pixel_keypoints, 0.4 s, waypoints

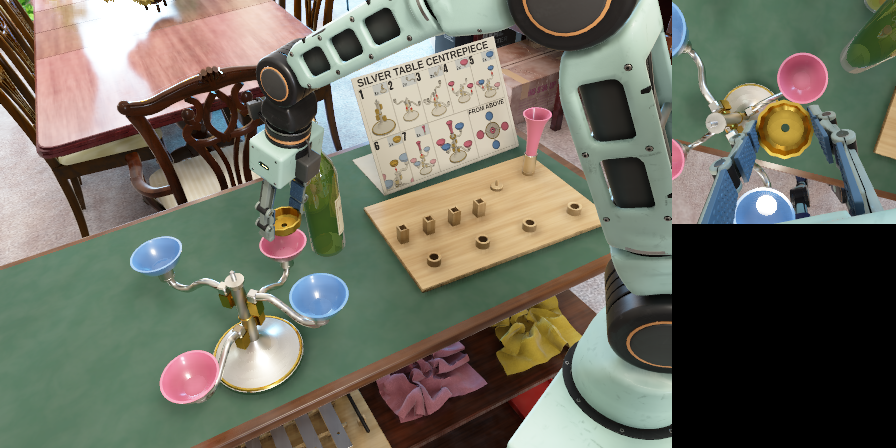R -89 -12 870, -12 62 77, 61 -57 55, 59. Base. Camera 819, -10 -76 -65

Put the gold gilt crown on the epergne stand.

R401445449383547448412502454
